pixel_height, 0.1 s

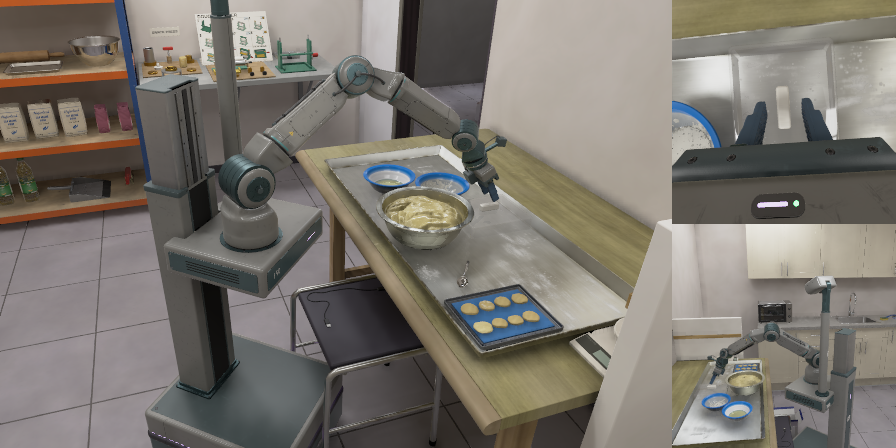R 464 736 1469, 47 87 16, 32 0 -95, 40. Base. Camera 837, 0 50 87, 100 -1 0

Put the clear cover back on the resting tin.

R490198080500500500500 B500500500
